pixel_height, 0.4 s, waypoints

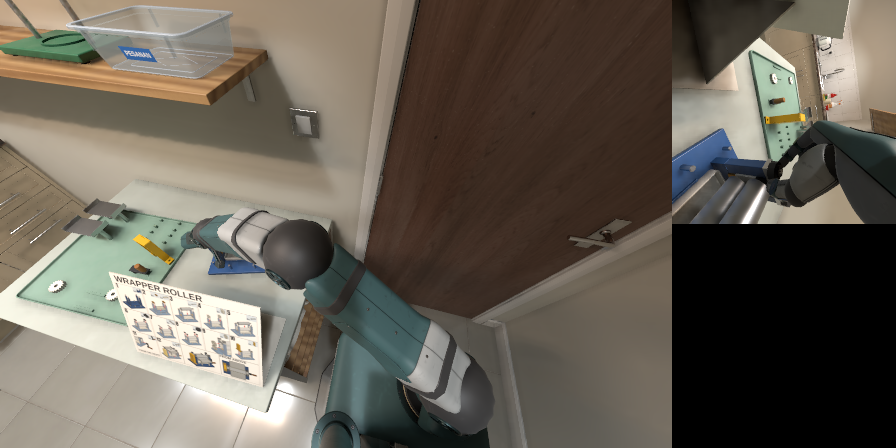R -435 645 410, -4 84 54, -100 0 -7, 10, tips 15 31 124, 15 68 125, 6 44 74. Base. Camera 803, 0 80 60, 100 0 0

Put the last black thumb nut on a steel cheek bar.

R207240158500500500490t504535483i507462483m500500495 B500500500
